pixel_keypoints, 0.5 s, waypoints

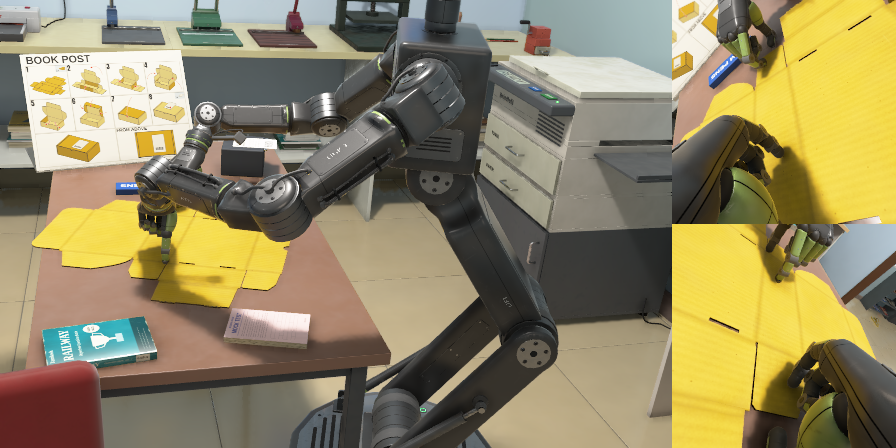R -359 -43 1915, -13 94 31, -36 25 -90, 26, tips 16 19 106, 17 75 108, 6 43 74, -10 40 66, -21 39 59. L -353 47 1671, -9 91 41, 18 42 -89, 52, tips 15 0 124, 15 -90 125, 6 -43 74, -10 -40 66, -21 -39 59. Base. Camera 762, 8 -91 -40

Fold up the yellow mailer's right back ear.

R351404492352474490343480493t499500501i500500500m500500500r500500500l500500500 L331463503331552504331531500t499494501i499495500m500500500r500500499l501500499 B500500500
